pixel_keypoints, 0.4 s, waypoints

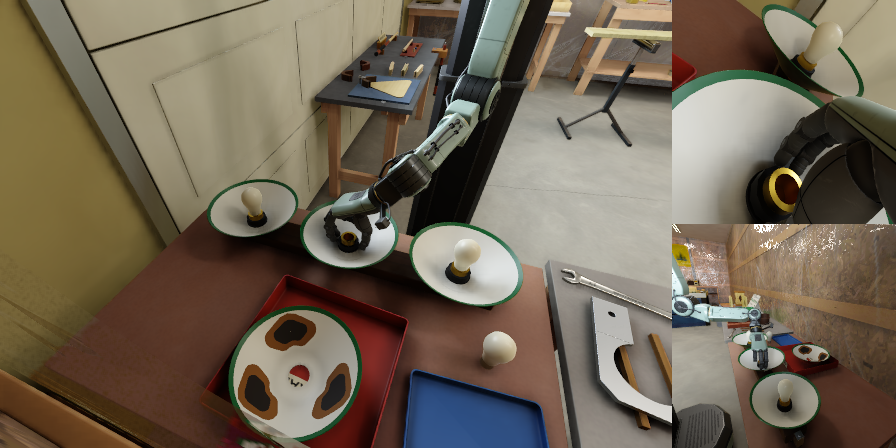R 33 40 807, 1 72 69, -88 -33 36, 61, tips 19 16 149, 31 95 150, 8 96 150, -14 48 80. Base. Camera 1460, -1 -73 -69

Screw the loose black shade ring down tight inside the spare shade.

R512469501528520520494522481t499500500i500499500m500500500r500500500 B500500500
